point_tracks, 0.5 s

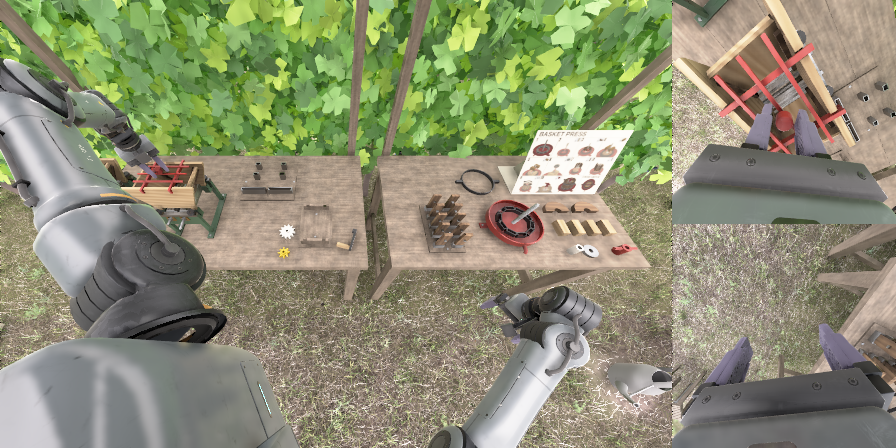R 465 272 628, 0 50 87, -54 -73 42, 94. L -643 -194 812, -1 45 89, 71 -62 32, 34. Base. Head 57 60. Camera 904, 0 -50 -87
0: (533.5, 313.9, 0.524)
1: (518.5, 339.3, 0.605)
2: (484.0, 302.3, 0.652)
10: (130.9, 144.2, 0.704)
11: (164.6, 165.5, 0.820)
12: (150.2, 173.5, 0.803)
base: (0.000, 0.000, 0.000)
head: (0.999, 1.051)

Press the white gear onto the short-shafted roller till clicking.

0: (533.5, 314.0, 0.524)
1: (518.6, 339.4, 0.605)
2: (484.0, 302.3, 0.652)
10: (130.7, 136.4, 0.670)
11: (167.1, 159.9, 0.785)
12: (150.0, 168.0, 0.769)
head: (0.998, 1.051)
